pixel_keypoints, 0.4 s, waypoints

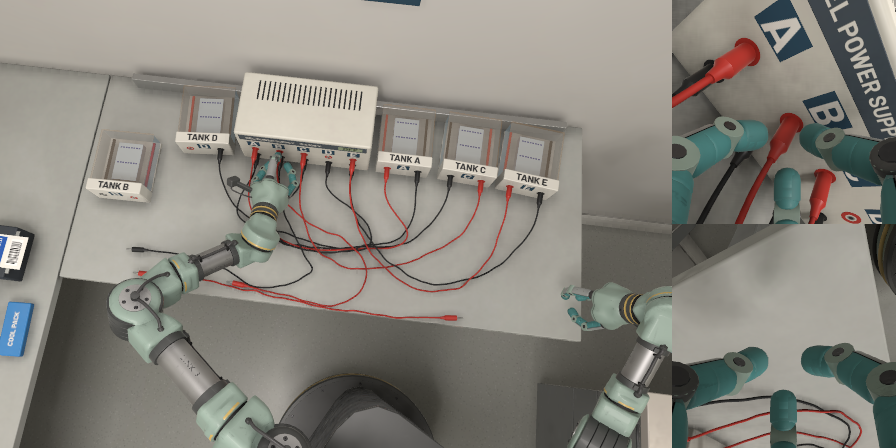R 532 173 1150, -29 6 96, -86 41 -29, 26, tips 0 -20 147, 18 11 147, -18 10 147. L -140 -145 1242, 11 -77 63, 5 -63 -78, 26, tips 0 20 147, 19 -9 146, -20 -9 146. Base. Camera 1242, 0 -25 -97

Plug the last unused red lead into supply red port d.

R770619500734613499720622499t500500500i500500500m500500500 L437486453452421460452438456t500501500i499499500m502499500 B500500500
